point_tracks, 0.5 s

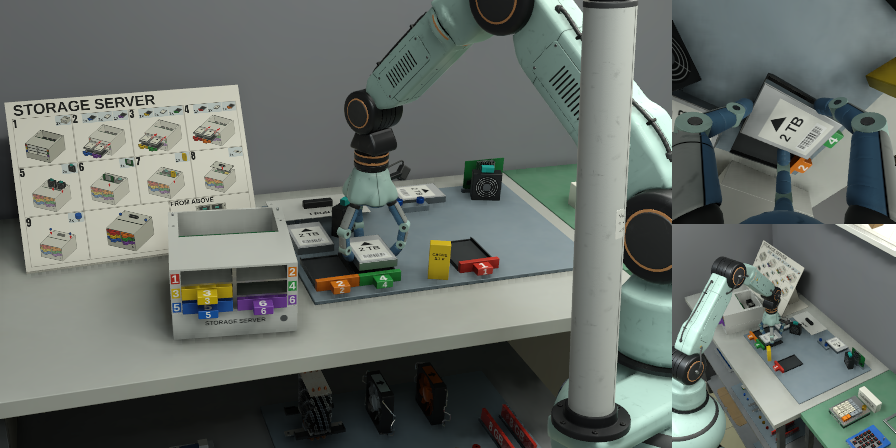R 56 38 1605, -2 91 42, 29 41 -86, 77, tips 0 -47 146, 40 23 146, -40 22 146. Base. Camera 763, 2 -90 -43
0: (369.3, 181.6, 1.555)
1: (358.0, 233.0, 1.647)
2: (375.7, 256.3, 1.563)
3: (0.000, -0.047, 0.146)
4: (0.040, 0.023, 0.146)
5: (-0.040, 0.022, 0.146)
base: (0.000, 0.000, 0.000)

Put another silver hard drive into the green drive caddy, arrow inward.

0: (369.5, 191.1, 1.562)
1: (359.4, 243.5, 1.647)
2: (374.6, 263.5, 1.576)
3: (0.000, -0.032, 0.143)
4: (0.020, 0.013, 0.142)
5: (-0.019, 0.013, 0.141)
